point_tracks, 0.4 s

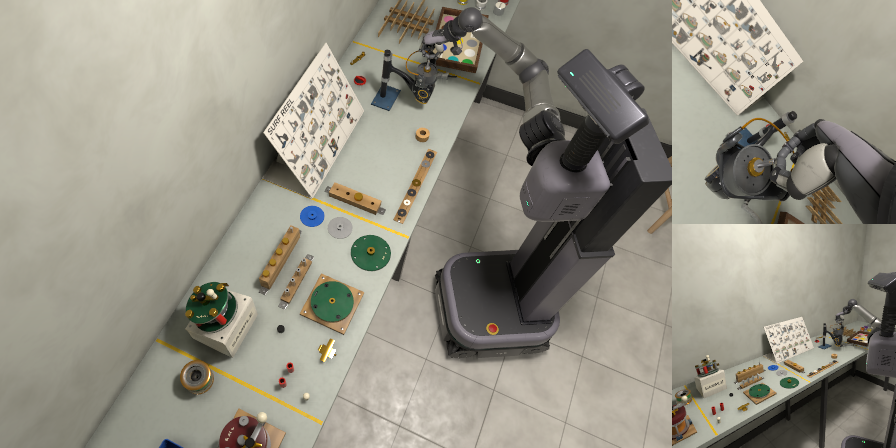R 305 -544 1772, 0 50 87, -90 -37 21, 0, tips 14 34 91, 16 43 92, 5 36 62, -8 34 55. Base. Camera 1515, 0 -50 -87
0: (434.0, 27.3, 1.668)
1: (431.0, 58.0, 1.770)
2: (425.3, 56.1, 1.774)
3: (0.014, 0.034, 0.091)
4: (0.016, 0.043, 0.092)
5: (0.005, 0.036, 0.062)
6: (-0.008, 0.034, 0.055)
base: (0.000, 0.000, 0.000)

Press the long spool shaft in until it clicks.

0: (433.7, 28.7, 1.673)
1: (430.7, 59.2, 1.774)
2: (425.0, 57.4, 1.779)
3: (0.015, 0.036, 0.089)
4: (0.017, 0.040, 0.090)
5: (0.005, 0.036, 0.059)
6: (-0.008, 0.034, 0.052)
base: (0.000, 0.000, -0.001)
